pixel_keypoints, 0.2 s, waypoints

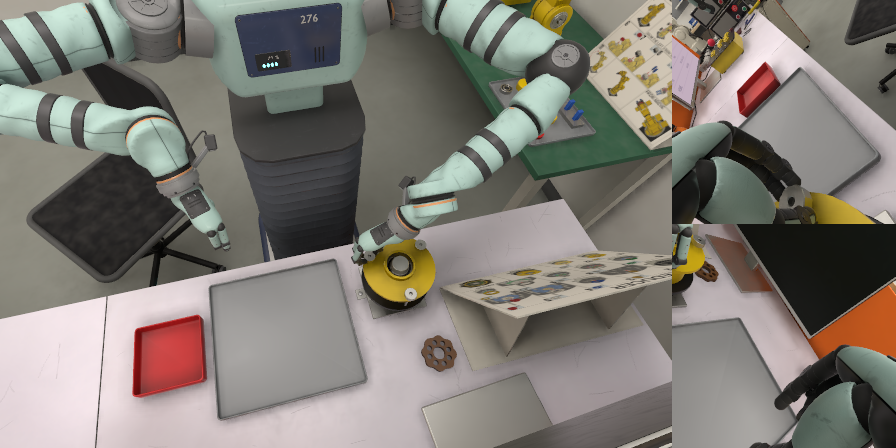R -211 24 664, -1 51 86, 55 72 -42, 20, tips 13 17 104, 13 62 106, 6 37 62. L 70 64 768, -1 51 86, 93 -31 19, 16, tips 15 -25 104, 18 -53 105, 4 -53 105. Base. Camera 832, 1 -50 -86

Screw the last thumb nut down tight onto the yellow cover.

R363463499378505501388532497t500500500i500500500m500500500 L537500501537541499527545503t499477491i499513495m501506497
